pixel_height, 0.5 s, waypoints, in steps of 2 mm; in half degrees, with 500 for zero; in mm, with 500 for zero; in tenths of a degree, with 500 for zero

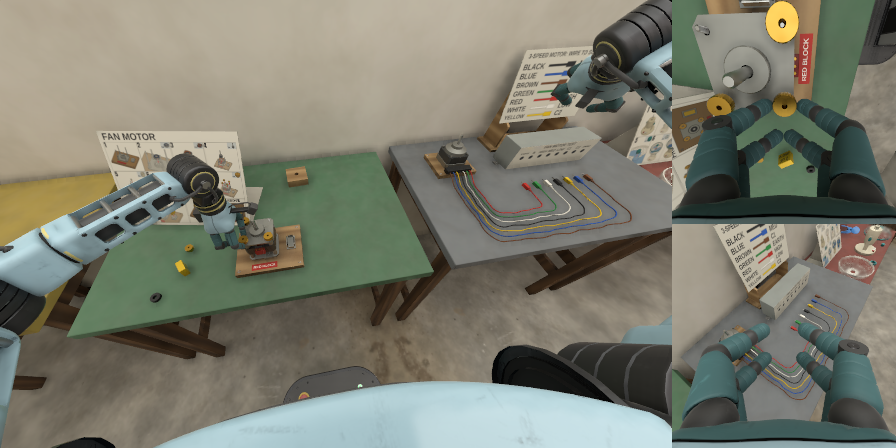R 518 205 492, 58 57 58, 71 0 -71, 28, tips 18 -22 131, 19 22 131, -19 22 131, -19 -23 131. L -272 504 333, 0 100 0, 14 0 -99, 24, tips 19 21 131, 19 -20 131, -19 -8 127, -19 8 127. Base. Camera 1445, 0 79 61, 100 0 0

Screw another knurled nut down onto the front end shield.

R586094620500500500499t500500500i500500500m500500500r500501500 L236243470500411500501t500501501i500498500m500488503r500512503 B500500500
